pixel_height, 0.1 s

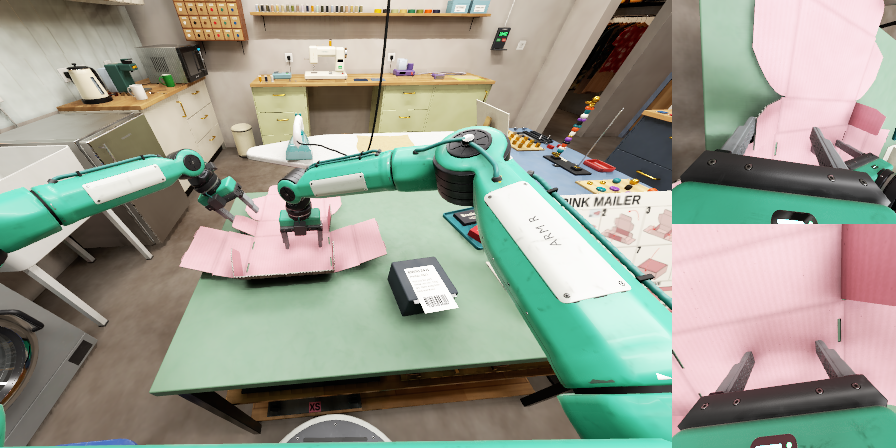R -99 507 481, 0 100 0, 100 0 8, 90. L -294 452 558, 45 89 14, 89 -45 4, 79. Base. Head -1 41. Camera 522, 0 66 75, 100 0 0

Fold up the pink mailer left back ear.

R303245005500500500501 L250209084501500496480 B500500500
